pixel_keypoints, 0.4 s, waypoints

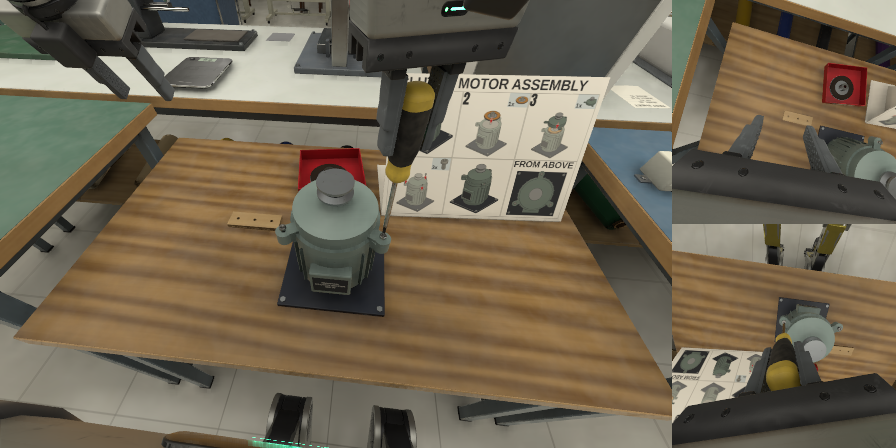R 69 -85 264, 0 63 77, -97 19 -16, 29. L -272 -190 375, 3 26 96, 100 6 -5, 56. Base. Head 6 51. Camera 489, 0 -63 -78

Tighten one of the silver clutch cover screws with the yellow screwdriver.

R601157548573379529558388533 L217160501 B500500500
